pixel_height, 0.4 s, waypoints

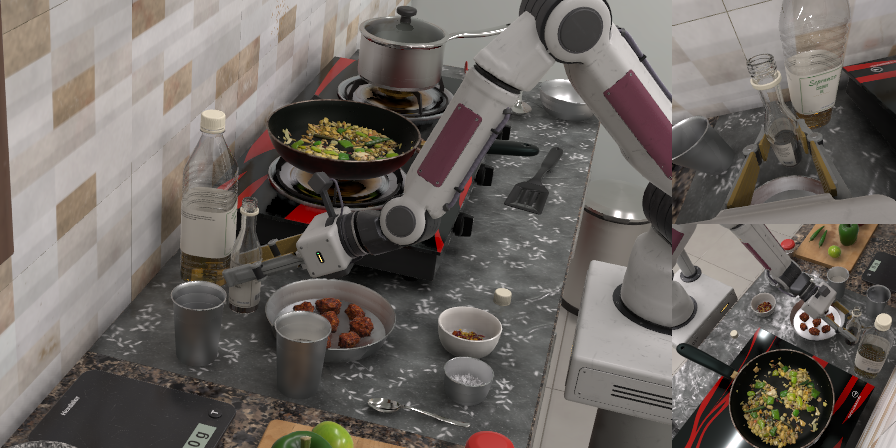R -64 848 1446, -83 50 25, 28 0 96, 44. Camera 917, 4 47 88, 100 -9 0

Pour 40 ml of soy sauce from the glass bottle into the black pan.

R242266069500500500486
